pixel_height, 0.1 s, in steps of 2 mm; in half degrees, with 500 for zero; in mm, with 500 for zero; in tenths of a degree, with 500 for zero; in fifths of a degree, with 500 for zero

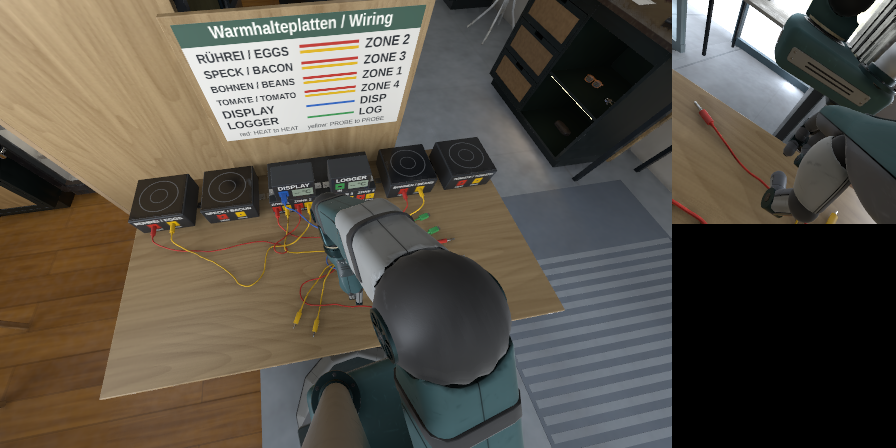R 54 656 169, 18 98 2, 14 0 -99, 13, tips 17 27 106, 17 67 108, 6 43 75. Base. Head 73 62. Camera 1579, 0 88 47, 100 0 0

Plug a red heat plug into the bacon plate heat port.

R356284461500500501499t500500500i500499500m500500500 B527499449 E499500
